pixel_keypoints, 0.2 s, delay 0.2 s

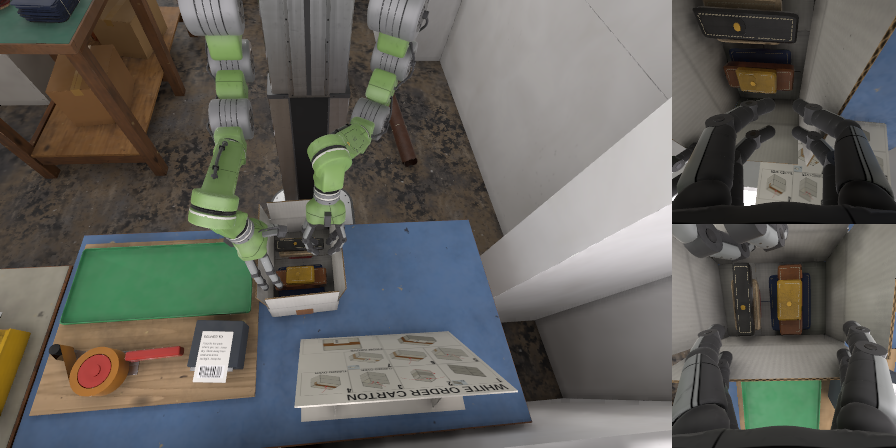R -161 82 781, 24 44 87, 9 88 -47, 126, tips 18 -74 147, 18 74 147, -18 74 147, -18 -75 147. L -34 56 799, -8 77 63, 99 -2 15, 19, tips 18 17 147, 18 -18 146, -18 -18 146, -18 18 146. Base. Camera 1713, 5 -47 -88

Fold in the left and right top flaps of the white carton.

R401520495426510496425590495t500500499i500500500m500499499r500500500 L500474501504529502487530500t500501500i500500500m500500500 B500500500
